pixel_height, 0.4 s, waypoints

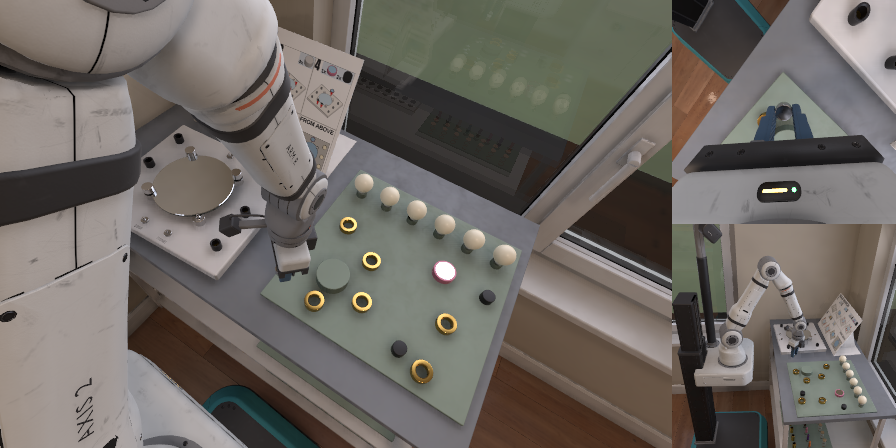R -48 571 286, -11 99 -3, -28 0 96, 23. Base. Camera 671, 7 82 56, 100 -8 0

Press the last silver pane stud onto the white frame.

R223223100501500501477 B500500500
